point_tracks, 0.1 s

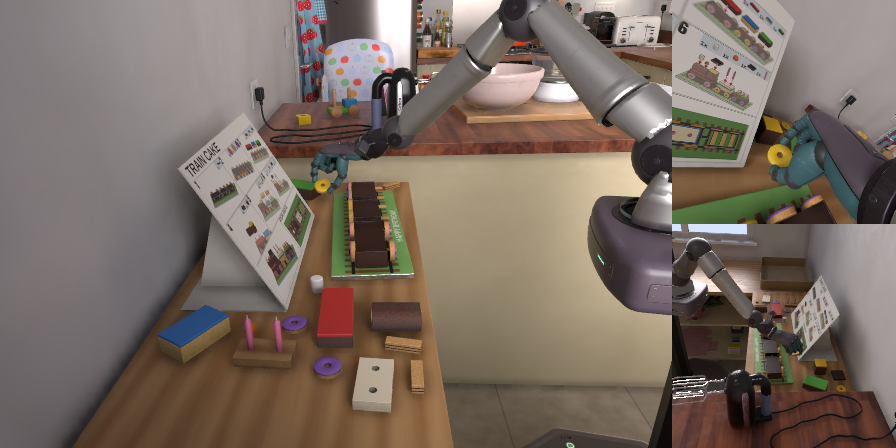R -34 -103 1261, -38 78 50, -78 -56 27, 22, tips 15 19 124, 15 67 125, 7 44 69, -10 41 61, -22 40 55. Base. Camera 494, -4 -91 -40
0: (339.8, 139.9, 1.200)
1: (327.8, 186.0, 1.255)
2: (314.7, 176.9, 1.267)
3: (0.015, 0.019, 0.124)
4: (0.015, 0.067, 0.125)
5: (0.007, 0.044, 0.069)
6: (-0.010, 0.041, 0.061)
7: (-0.022, 0.040, 0.055)
base: (0.000, 0.000, 0.000)

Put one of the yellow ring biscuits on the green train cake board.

0: (347.1, 138.8, 1.175)
1: (331.2, 181.5, 1.242)
2: (322.0, 175.7, 1.244)
3: (0.015, 0.024, 0.124)
4: (0.016, 0.063, 0.124)
6: (-0.010, 0.042, 0.061)
